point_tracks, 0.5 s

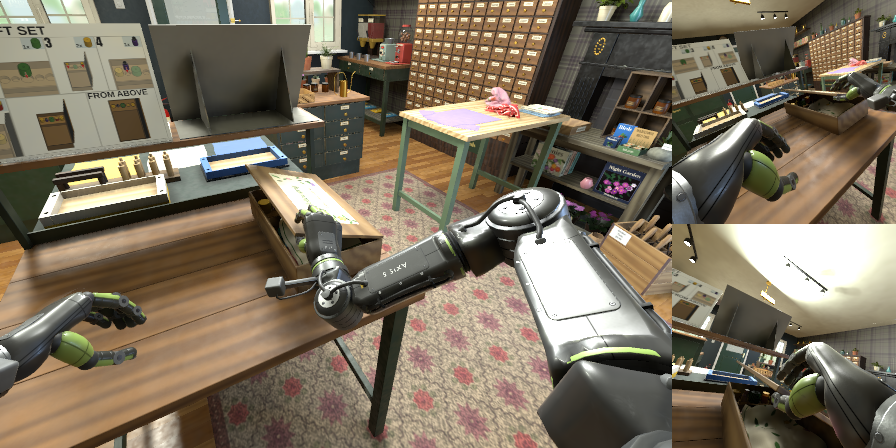R -77 10 664, -43 -8 90, 14 -99 -2, 18, tips 15 30 125, 21 63 125, 4 64 125, -12 63 121, -28 65 110. L -291 157 438, 39 47 79, 16 81 -57, 31, tips 15 -24 124, 21 -69 125, 4 -70 125, -12 -70 121, -27 -72 109. Base. Head -28 34. Camera 553, 1 -83 -56
0: (320.7, 233.4, 0.556)
1: (297.8, 236.3, 0.664)
2: (300.3, 218.6, 0.664)
3: (0.015, 0.030, 0.125)
4: (0.021, 0.063, 0.125)
5: (0.004, 0.064, 0.125)
6: (-0.012, 0.063, 0.121)
7: (-0.028, 0.065, 0.110)
10: (30.1, 313.6, 0.344)
11: (125.3, 353.1, 0.424)
12: (133.1, 316.9, 0.452)
13: (0.015, -0.024, 0.124)
14: (0.021, -0.069, 0.125)
15: (0.004, -0.070, 0.125)
16: (-0.012, -0.070, 0.121)
17: (-0.027, -0.072, 0.109)
base: (0.000, 0.000, 0.000)
head: (-0.488, 0.592)

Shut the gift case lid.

0: (313.8, 245.5, 0.563)
1: (294.5, 245.2, 0.673)
2: (295.3, 228.5, 0.671)
3: (0.016, 0.032, 0.124)
5: (0.004, 0.063, 0.125)
10: (30.2, 313.8, 0.344)
11: (125.3, 353.4, 0.424)
12: (133.1, 317.1, 0.452)
